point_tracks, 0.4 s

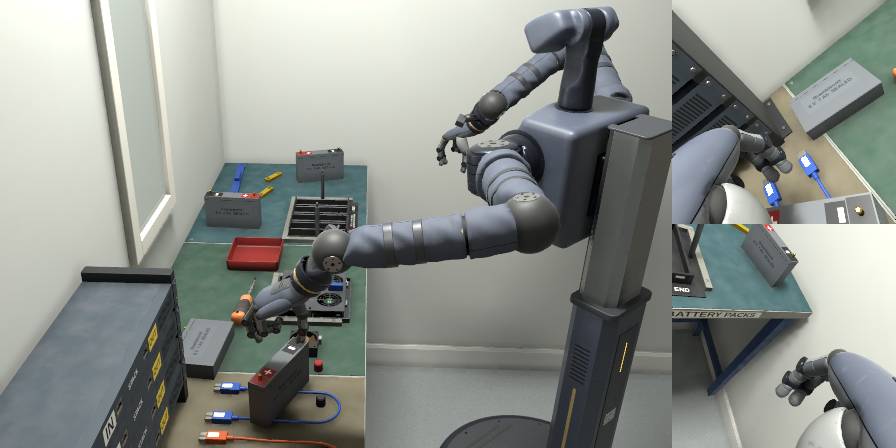R 335 -170 1967, 0 90 45, -63 -35 69, 60, tips 15 10 124, 24 84 125, 6 85 125, -10 40 66, -21 39 60. L -101 199 1237, 2 86 51, 99 6 -13, 60, tips 15 -10 125, 24 -84 125, 6 -84 125, -10 -40 66, -21 -39 60. Base. Camera 874, 0 -90 -45
0: (455.7, 123.0, 1.913)
1: (462.9, 167.5, 1.939)
2: (441.9, 159.4, 1.994)
3: (0.015, 0.010, 0.124)
4: (0.024, 0.084, 0.125)
5: (0.006, 0.085, 0.125)
6: (-0.010, 0.040, 0.066)
7: (-0.021, 0.039, 0.060)
10: (274.7, 278.8, 1.176)
11: (300.8, 335.4, 1.232)
12: (257.4, 331.9, 1.242)
13: (0.015, -0.010, 0.125)
14: (0.024, -0.084, 0.125)
15: (0.006, -0.084, 0.125)
16: (-0.010, -0.040, 0.066)
17: (-0.021, -0.039, 0.060)
base: (0.000, 0.000, 0.000)

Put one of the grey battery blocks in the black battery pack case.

0: (455.6, 123.0, 1.913)
1: (462.9, 167.5, 1.939)
2: (441.8, 159.4, 1.995)
3: (0.015, 0.009, 0.124)
4: (0.023, 0.085, 0.125)
5: (0.006, 0.084, 0.125)
6: (-0.010, 0.041, 0.066)
7: (-0.021, 0.039, 0.059)
10: (274.8, 281.8, 1.176)
11: (297.9, 344.2, 1.217)
12: (258.3, 333.3, 1.246)
13: (0.015, -0.009, 0.125)
14: (0.024, -0.085, 0.125)
15: (0.006, -0.085, 0.125)
